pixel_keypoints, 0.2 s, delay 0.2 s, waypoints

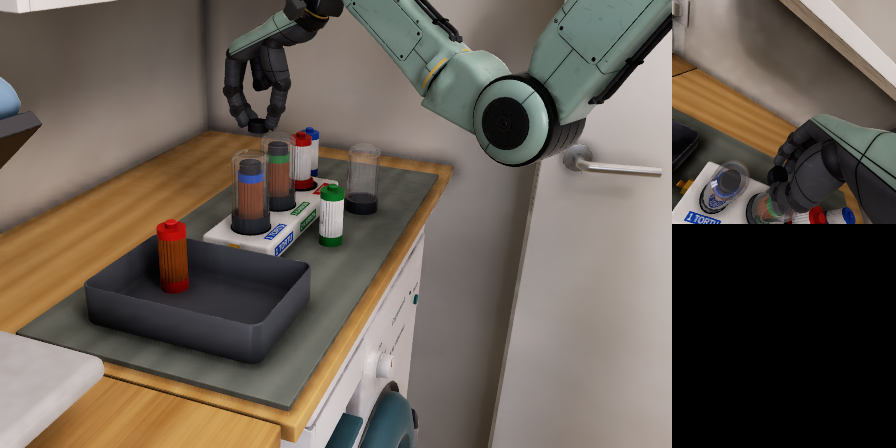R -119 -165 1026, -5 92 40, -87 -23 43, 23, tips 19 33 149, 31 75 150, 8 75 149, -14 51 67. Camera 474, 4 -91 -41

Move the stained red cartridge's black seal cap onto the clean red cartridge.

R439208542447326545432322538t502514497i498492498m500497499r500499501
